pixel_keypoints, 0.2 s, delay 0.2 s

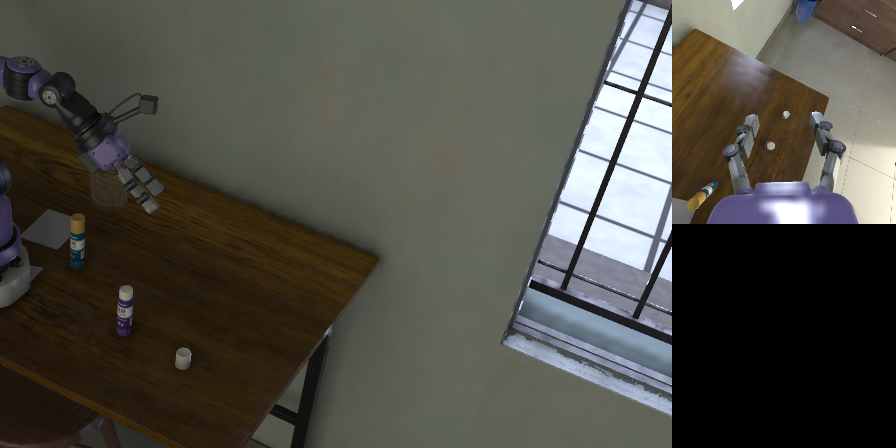R -274 -41 1468, 60 73 34, 7 38 -92, 62. Camera 1134, 17 -80 -57

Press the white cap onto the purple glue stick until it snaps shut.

R292454496331526507332566514
